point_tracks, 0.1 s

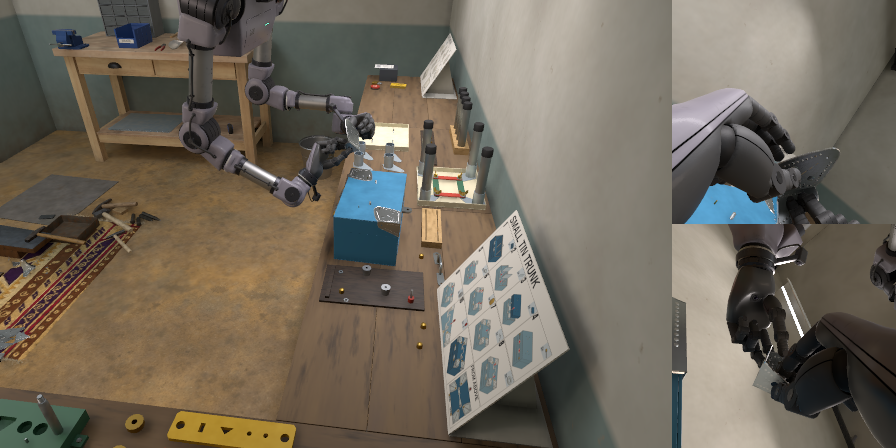R 38 -230 1407, 93 -26 -27, -15 -91 38, 0, tips 15 41 123, 21 51 125, 5 51 124, -12 43 56, -28 41 50. L 64 -291 1429, -23 52 -82, -88 25 41, 16, tips 15 -31 124, 22 -63 125, 5 -63 125, -11 -40 66, -27 -38 60. Base. Camera 1623, 0 -84 -55
0: (311.7, 159.3, 1.439)
1: (348.1, 150.3, 1.403)
2: (347.0, 144.7, 1.411)
3: (0.015, 0.041, 0.123)
4: (0.021, 0.051, 0.125)
5: (0.005, 0.051, 0.124)
6: (-0.012, 0.043, 0.056)
7: (-0.028, 0.041, 0.050)
10: (362.7, 116.2, 1.527)
11: (350.4, 131.1, 1.436)
12: (361.0, 127.1, 1.421)
13: (0.015, -0.031, 0.124)
14: (0.022, -0.063, 0.125)
15: (0.005, -0.063, 0.125)
16: (-0.011, -0.040, 0.066)
17: (-0.027, -0.038, 0.060)
base: (0.000, 0.000, 0.000)

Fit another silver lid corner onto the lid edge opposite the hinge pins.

0: (311.7, 159.2, 1.439)
1: (348.2, 150.2, 1.403)
2: (347.1, 144.6, 1.411)
3: (0.019, 0.067, 0.110)
4: (0.019, 0.033, 0.115)
5: (0.005, 0.039, 0.117)
7: (-0.028, 0.040, 0.051)
10: (362.7, 116.3, 1.527)
11: (350.9, 131.0, 1.435)
12: (360.5, 127.4, 1.422)
13: (0.015, -0.033, 0.124)
14: (0.022, -0.059, 0.125)
15: (0.005, -0.060, 0.125)
16: (-0.011, -0.040, 0.067)
17: (-0.027, -0.037, 0.060)
